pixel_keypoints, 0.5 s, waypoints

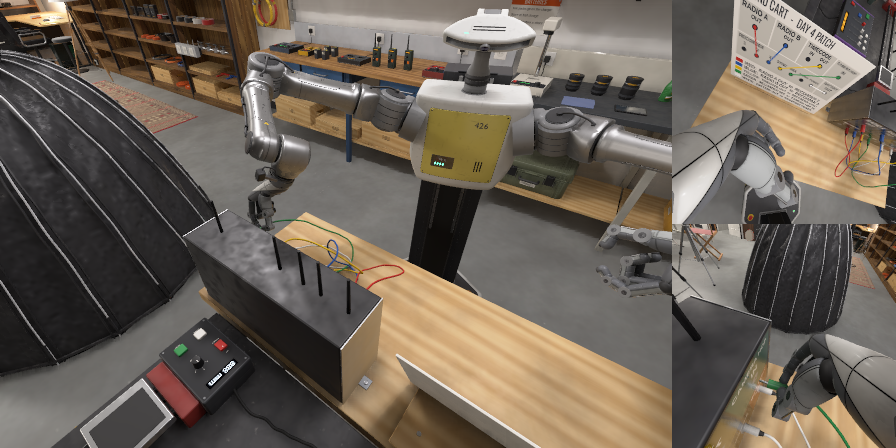R -197 15 872, -3 97 26, -72 -20 67, 0, tips 18 41 122, 21 62 124, 7 49 68, -11 46 60. L 431 53 528, -52 -6 85, 11 -99 0, 13, tips 16 -30 122, 18 -72 124, 6 -46 80, -11 -43 71. Base. Camera 1576, -3 -77 -64

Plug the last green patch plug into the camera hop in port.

R422442487427511490421507497t502515493i501486493m500500500r500500500 L865568499763535500761560500t500500500i500500500m500500500r500500500
